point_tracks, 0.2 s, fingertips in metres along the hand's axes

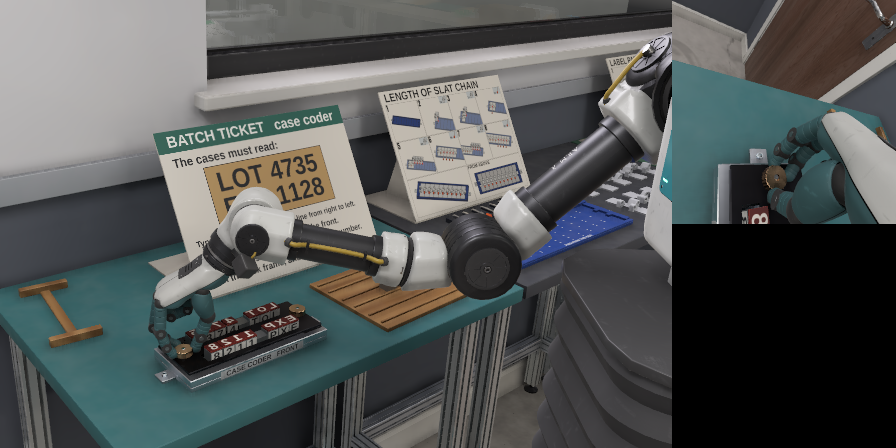R -222 176 1102, -5 92 39, -99 1 -16, 14, tips 13 31 124, 26 62 125, 5 58 124, -10 43 56, -22 42 51. Base. Camera 637, 5 -92 -38
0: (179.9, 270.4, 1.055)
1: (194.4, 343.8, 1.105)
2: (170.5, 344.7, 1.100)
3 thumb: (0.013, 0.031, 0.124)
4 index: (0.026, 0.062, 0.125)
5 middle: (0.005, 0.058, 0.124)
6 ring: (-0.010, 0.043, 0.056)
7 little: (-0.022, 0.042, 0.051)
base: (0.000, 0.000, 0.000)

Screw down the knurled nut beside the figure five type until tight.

0: (179.4, 271.3, 1.053)
1: (189.2, 345.5, 1.100)
2: (174.8, 345.9, 1.097)
3 thumb: (0.027, 0.065, 0.108)
4 index: (0.020, 0.040, 0.115)
5 middle: (0.005, 0.048, 0.119)
6 ring: (-0.011, 0.042, 0.056)
